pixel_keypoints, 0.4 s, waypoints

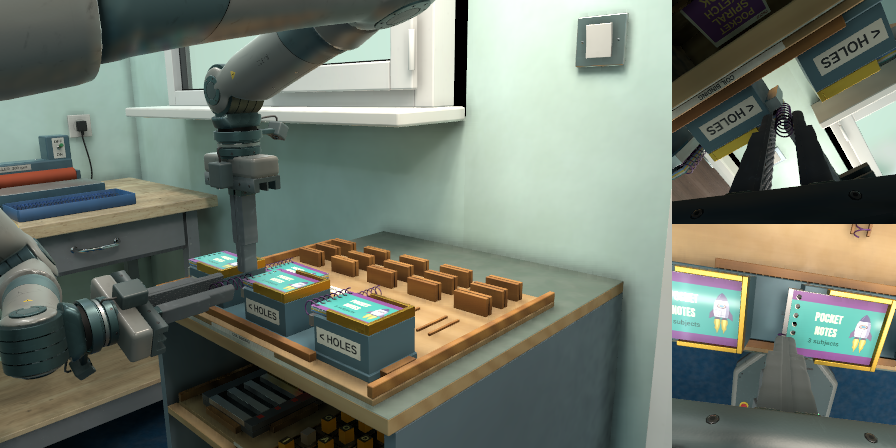R -135 60 903, 3 97 23, 69 14 -71, 0. L -172 95 875, 73 -18 66, -64 -51 57, 20. Base. Camera 360, -3 -97 -23

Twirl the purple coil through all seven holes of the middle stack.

R405446501 L308627501382576488388611514 B500500500
